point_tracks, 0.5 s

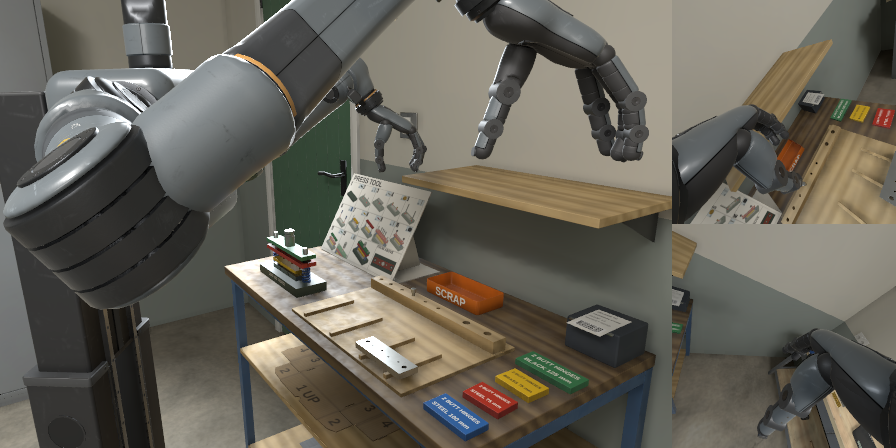R 198 -74 481, 3 96 27, 100 0 -9, 96, tips 17 -13 122, 29 106 123, 6 107 125, -18 107 121. L 138 -132 1145, 3 97 26, -100 4 -3, 56, tips 17 -12 124, 27 -84 125, 6 -84 125, -16 -86 121. Base. Camera 590, -3 -96 -27
0: (558.7, 5.1, 0.449)
1: (483.9, 144.4, 0.486)
2: (612.2, 142.2, 0.476)
3: (0.017, -0.013, 0.122)
4: (0.029, 0.106, 0.123)
5: (0.006, 0.107, 0.125)
6: (-0.018, 0.107, 0.121)
10: (397.2, 108.6, 1.114)
11: (379.9, 164.3, 1.144)
12: (413.8, 163.2, 1.146)
13: (0.017, -0.012, 0.124)
14: (0.027, -0.084, 0.125)
15: (0.006, -0.084, 0.125)
16: (-0.016, -0.086, 0.121)
base: (0.000, 0.000, 0.000)

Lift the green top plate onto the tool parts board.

0: (559.5, 5.4, 0.449)
1: (484.5, 144.7, 0.486)
2: (613.0, 142.6, 0.475)
10: (383.2, 120.4, 1.166)
11: (366.3, 173.7, 1.193)
12: (400.1, 172.1, 1.202)
13: (0.016, -0.009, 0.124)
14: (0.027, -0.086, 0.125)
15: (0.006, -0.085, 0.125)
16: (-0.016, -0.085, 0.121)
